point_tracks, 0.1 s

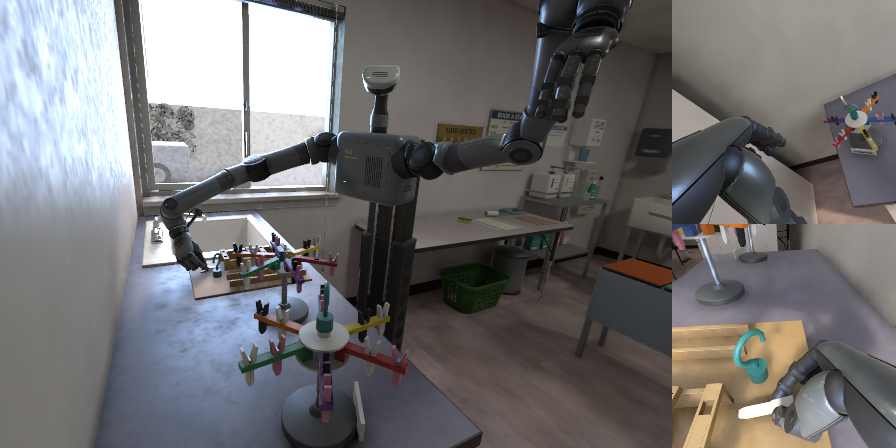R -470 152 1180, 48 74 47, 11 48 -87, 0, tips 15 38 122, 24 57 124, 6 44 70, -13 40 62. L 360 -181 538, -6 96 28, 65 -18 74, 96, tips 17 13 122, 29 -106 123, 6 -107 125, -18 -107 121. Base. Camera 535, 6 -96 -28
0: (179.9, 241.4, 1.124)
1: (204.0, 263.9, 1.189)
2: (202.7, 267.2, 1.172)
3: (0.015, 0.038, 0.122)
4: (0.024, 0.057, 0.124)
5: (0.006, 0.044, 0.070)
6: (-0.013, 0.040, 0.062)
10: (576.0, 29.1, 0.504)
11: (561.4, 114.3, 0.581)
12: (550.1, 109.1, 0.495)
13: (0.017, 0.013, 0.122)
14: (0.029, -0.106, 0.123)
15: (0.006, -0.107, 0.125)
16: (-0.018, -0.107, 0.121)
base: (0.000, 0.000, 0.000)

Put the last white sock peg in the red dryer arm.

0: (179.8, 240.9, 1.124)
1: (203.9, 263.4, 1.188)
2: (202.6, 266.7, 1.171)
3: (0.019, 0.051, 0.119)
4: (0.023, 0.044, 0.119)
5: (0.006, 0.044, 0.067)
6: (-0.013, 0.040, 0.059)
10: (575.9, 29.1, 0.504)
11: (561.3, 114.3, 0.581)
12: (550.1, 109.1, 0.495)
